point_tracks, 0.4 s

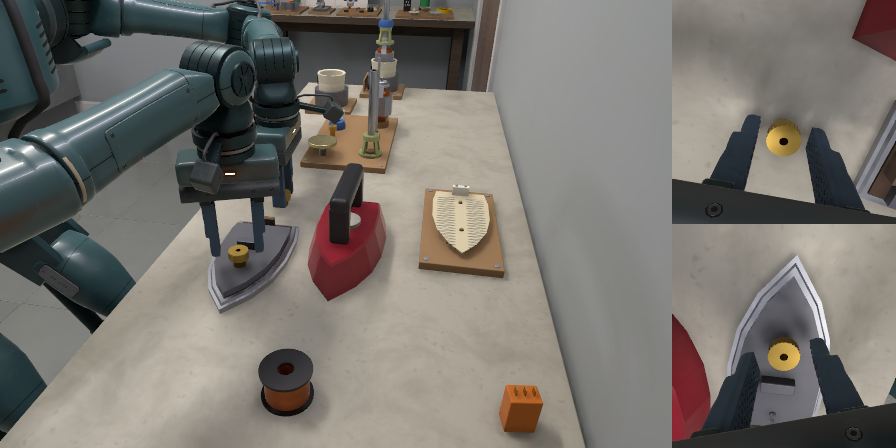R -123 23 633, -1 85 52, -98 9 -16, 42. L -86 -50 821, 2 86 52, -15 51 -85, 38. Base. Camera 401, 0 -86 -51
0: (226.0, 152.7, 0.570)
1: (261.1, 239.2, 0.638)
2: (210.8, 244.1, 0.628)
10: (276.5, 120.6, 0.759)
11: (277.5, 200.4, 0.797)
12: (286.3, 183.8, 0.846)
base: (0.000, 0.000, 0.000)

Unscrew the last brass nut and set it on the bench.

0: (226.8, 161.3, 0.576)
1: (261.6, 246.2, 0.644)
2: (211.8, 251.1, 0.634)
10: (276.5, 120.3, 0.759)
11: (277.6, 200.2, 0.796)
12: (286.3, 183.6, 0.845)
